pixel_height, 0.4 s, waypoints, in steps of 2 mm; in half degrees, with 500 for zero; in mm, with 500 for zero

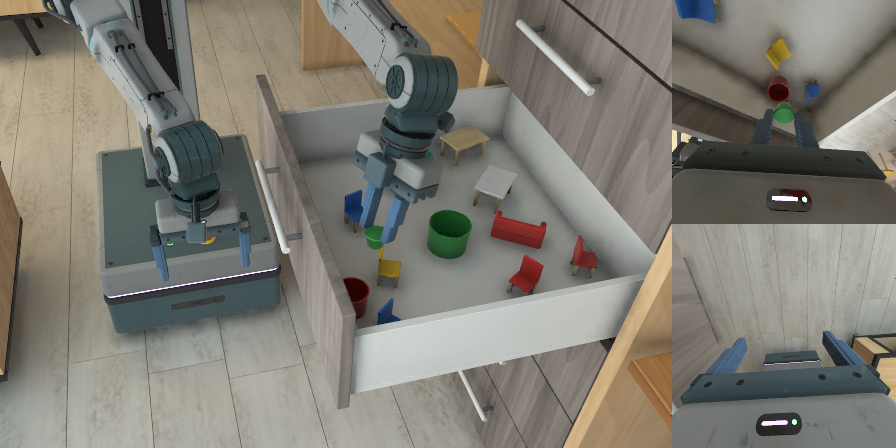R -176 739 721, 0 100 0, -96 0 -26, 110. L 76 624 688, -19 97 -17, 68 0 -74, 30. Camera 1448, 2 67 74, 100 -3 0

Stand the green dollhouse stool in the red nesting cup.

R207285330 L375251388500500500498
